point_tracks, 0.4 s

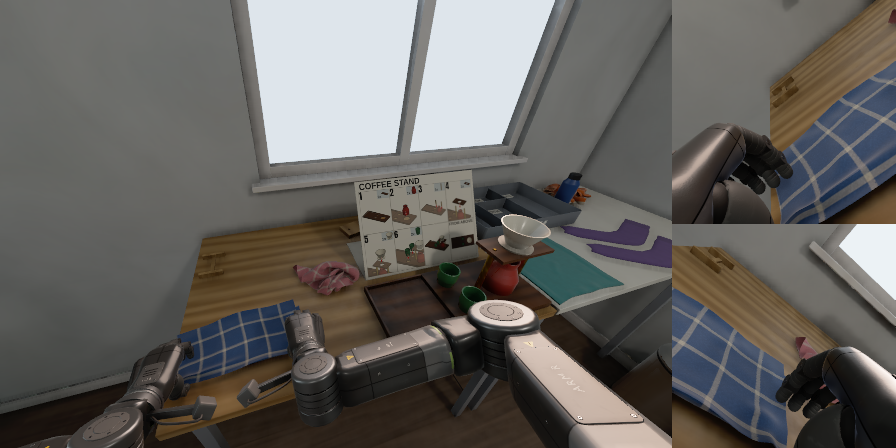R -90 271 579, -11 58 81, -26 -80 54, 44, tips 15 18 125, 21 76 125, 4 76 125, -12 77 122, -28 78 109. L -313 306 521, -12 58 81, 26 80 -54, 45, tips 15 -17 124, 21 -77 126, 4 -76 126, -12 -77 122, -27 -79 109. Base. Camera 1353, 1 -83 -55
0: (295.2, 327.7, 0.482)
1: (298.4, 355.2, 0.562)
2: (293.6, 326.1, 0.596)
3: (0.015, 0.018, 0.125)
4: (0.021, 0.076, 0.125)
5: (0.004, 0.076, 0.125)
6: (-0.012, 0.077, 0.122)
7: (-0.028, 0.078, 0.109)
10: (158.8, 362.6, 0.424)
11: (183.7, 387.9, 0.504)
12: (185.6, 353.2, 0.538)
13: (0.015, -0.017, 0.124)
14: (0.021, -0.077, 0.126)
15: (0.004, -0.076, 0.126)
16: (-0.012, -0.077, 0.122)
17: (-0.027, -0.079, 0.109)
base: (0.000, 0.000, 0.000)

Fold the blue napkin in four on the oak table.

0: (291.4, 322.0, 0.460)
1: (296.2, 353.4, 0.537)
2: (287.5, 323.0, 0.572)
3: (0.015, 0.015, 0.124)
4: (0.021, 0.077, 0.125)
5: (0.004, 0.077, 0.125)
6: (-0.013, 0.077, 0.121)
10: (143.9, 352.1, 0.402)
11: (171.1, 384.0, 0.477)
12: (176.1, 347.3, 0.515)
13: (0.015, -0.016, 0.124)
